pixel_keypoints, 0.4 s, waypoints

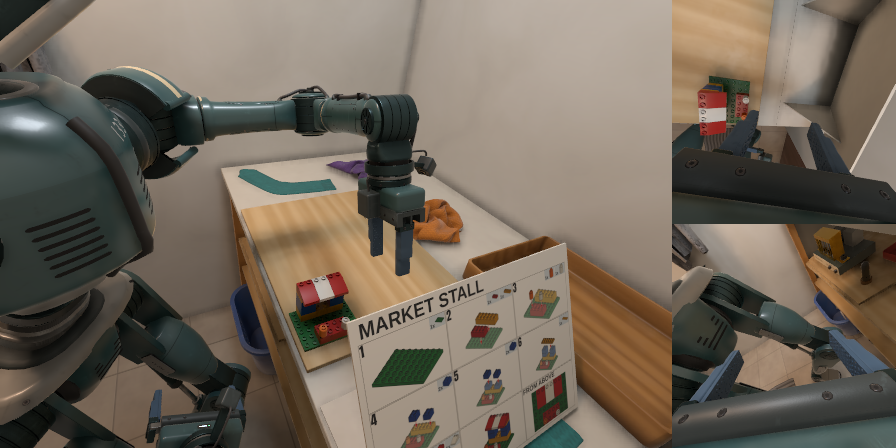R -245 303 552, -45 -14 88, 86 18 47, 110. L 84 53 500, 6 93 36, 41 30 -86, 64. Base. Camera 1361, 8 -82 -57

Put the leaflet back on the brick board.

R366834500 L660403425681540324627528357 B500500500
